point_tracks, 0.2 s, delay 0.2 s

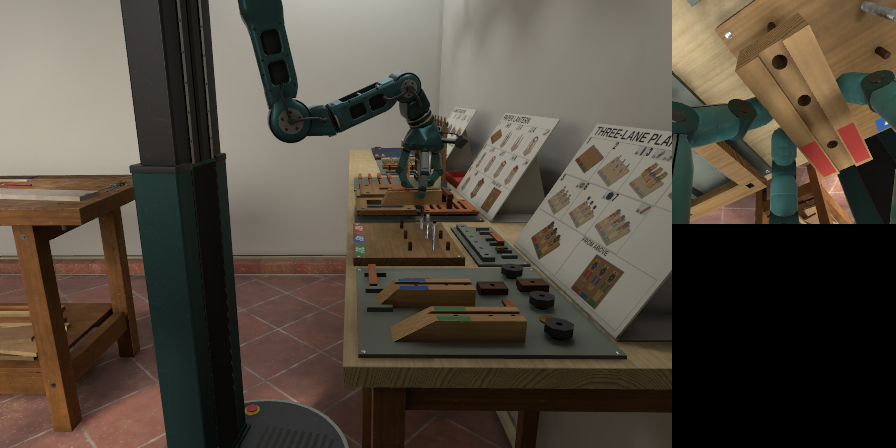R 197 -82 1113, -6 98 21, -89 4 -46, 36, tips 0 -17 148, 40 23 153, -14 8 150. Base. Camera 321, -1 -96 -26
0: (422.5, 137.8, 1.089)
1: (426.8, 188.7, 1.126)
2: (407.9, 188.8, 1.100)
3: (0.000, -0.017, 0.148)
4: (0.040, 0.023, 0.153)
5: (-0.014, 0.008, 0.150)
base: (0.000, 0.000, 0.000)

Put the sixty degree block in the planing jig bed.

0: (423.1, 140.7, 1.092)
1: (424.5, 191.5, 1.125)
2: (410.5, 191.4, 1.106)
3: (0.000, -0.010, 0.145)
4: (0.012, 0.006, 0.143)
5: (0.003, -0.001, 0.139)
